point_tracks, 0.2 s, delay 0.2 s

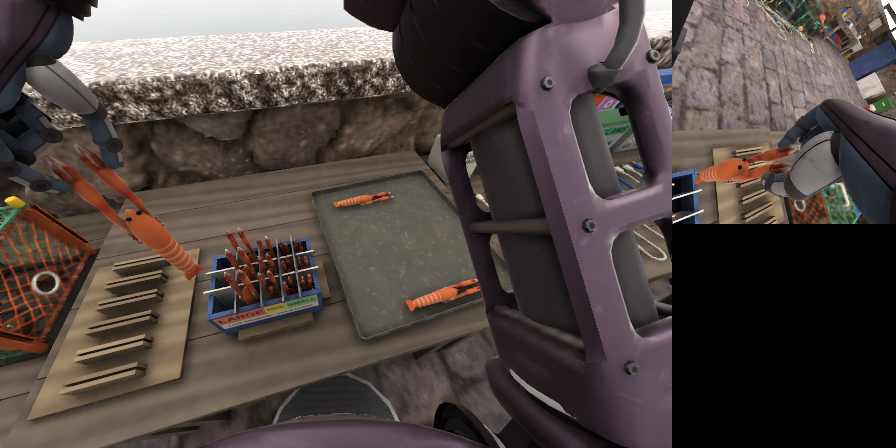R -221 -48 195, -12 58 80, -52 65 -55, 17, tips 13 19 104, 13 60 105, 5 38 54, -9 36 48, -18 35 43. Base. Head -1 50. Camera 521, 0 -64 -77
0: (-132.0, -43.2, 0.099)
1: (105.2, 157.8, 0.206)
2: (56.0, 179.9, 0.185)
3: (0.013, 0.019, 0.104)
4: (0.013, 0.060, 0.105)
5: (0.005, 0.038, 0.054)
6: (-0.009, 0.036, 0.048)
7: (-0.018, 0.035, 0.043)
base: (0.000, 0.000, 0.000)
head: (-0.026, 0.872)

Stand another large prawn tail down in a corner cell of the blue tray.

0: (-87.1, -1.4, 0.109)
1: (108.2, 173.7, 0.212)
2: (81.3, 186.8, 0.200)
3: (0.013, 0.026, 0.103)
4: (0.014, 0.054, 0.103)
5: (0.005, 0.037, 0.054)
